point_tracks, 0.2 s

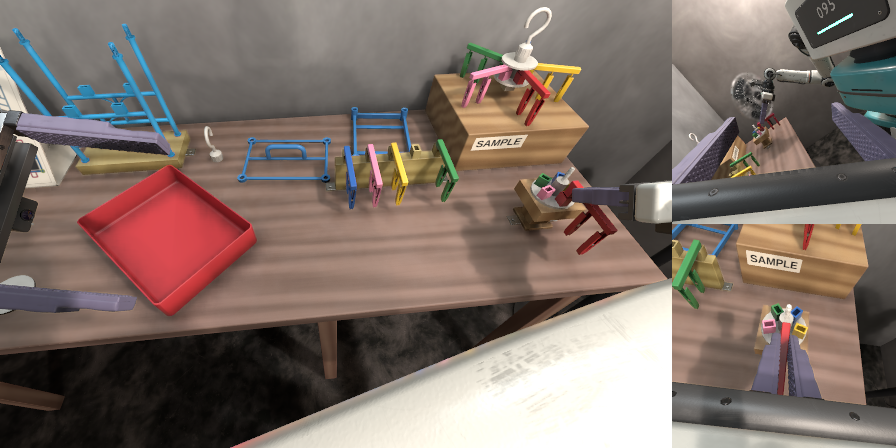R 431 -50 533, -7 -13 99, 99 -9 6, 11. L -173 -5 264, 100 9 2, -9 97 -22, 128. Base. Head -20 53. Camera 532, 0 -60 -80
0: (664.0, 197.2, 0.414)
1: (577.2, 194.7, 0.532)
2: (594.0, 193.2, 0.534)
10: (-11.1, 203.6, 0.262)
11: (110.1, 306.6, 0.247)
12: (151.1, 138.0, 0.281)
base: (0.000, 0.000, 0.000)
head: (-0.343, 0.926)

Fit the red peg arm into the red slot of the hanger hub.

0: (657.3, 202.3, 0.423)
1: (576.2, 198.5, 0.541)
2: (587.0, 197.5, 0.542)
10: (-11.0, 203.6, 0.262)
11: (110.2, 306.5, 0.247)
12: (151.1, 138.0, 0.281)
